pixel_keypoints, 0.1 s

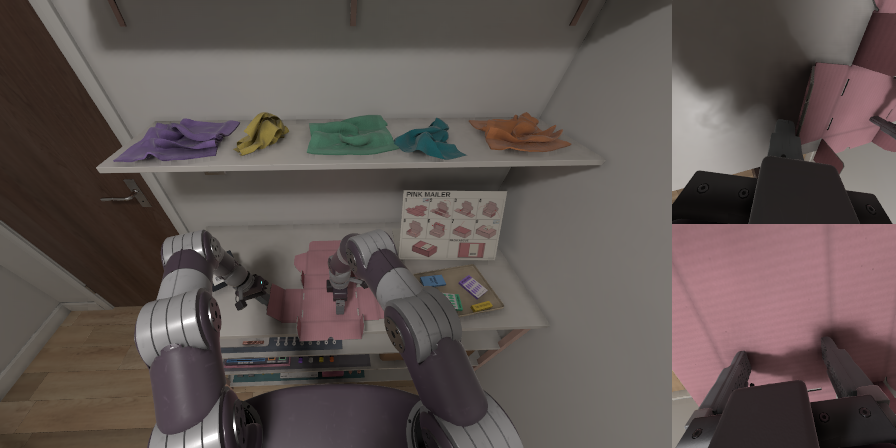R 14 285 918, 1 72 69, -3 -69 72, 86. L -241 284 883, 46 68 58, 89 -34 -31, 0. Base. Camera 858, 0 -72 -70

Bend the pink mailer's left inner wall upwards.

R503587507503635500502593509 L416591508440616507436618507 B500500500
